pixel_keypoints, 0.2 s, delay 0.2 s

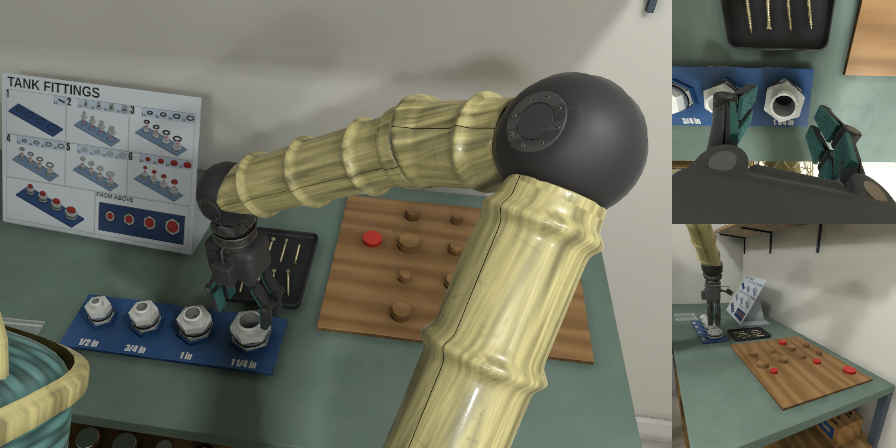R -143 128 1012, 1 74 68, 90 28 -32, 75. Base. Camera 869, -1 -74 -67

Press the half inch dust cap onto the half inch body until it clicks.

R402533496383604491437622501 B500500500
